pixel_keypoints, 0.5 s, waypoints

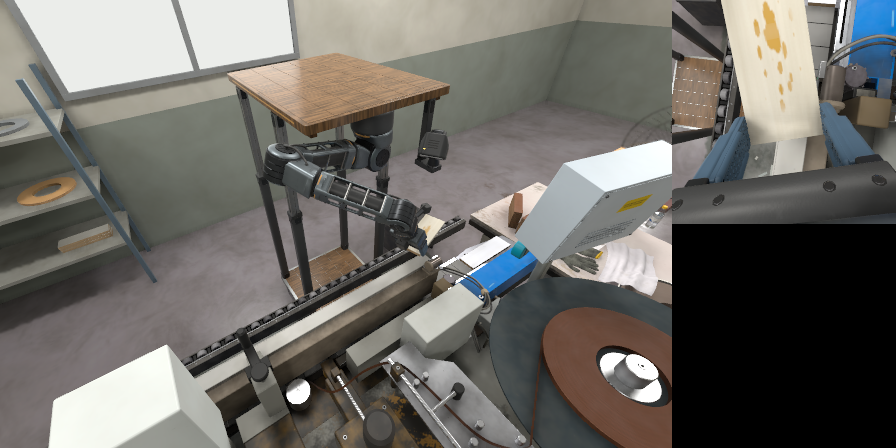R 252 72 998, 35 43 83, 76 39 -52, 71. Camera 985, -5 -76 -64

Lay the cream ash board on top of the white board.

R621480573611498561633511568
